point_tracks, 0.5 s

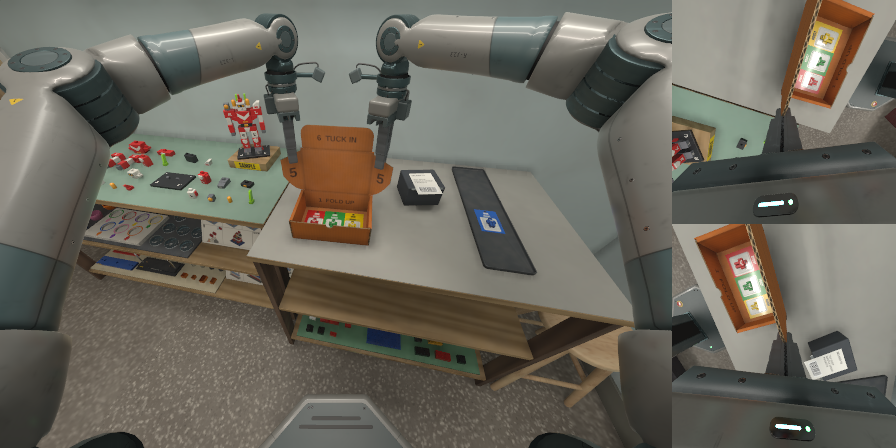R 120 -164 605, 0 72 69, 52 -59 62, 2. L -121 -186 626, 0 72 69, 29 66 -69, 2. Base. Head 0 45. Camera 499, 0 -71 -71
0: (386.6, 115.5, 0.522)
1: (377.8, 164.0, 0.598)
2: (381.0, 160.6, 0.612)
10: (285.1, 110.8, 0.543)
11: (292.2, 158.5, 0.619)
12: (291.0, 154.9, 0.634)
base: (0.000, 0.000, 0.000)
head: (0.001, 0.784)

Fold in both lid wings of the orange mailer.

0: (377.6, 121.9, 0.502)
1: (367.8, 167.3, 0.592)
2: (375.4, 167.5, 0.591)
10: (289.5, 117.7, 0.520)
11: (300.1, 162.7, 0.609)
12: (293.1, 161.9, 0.611)
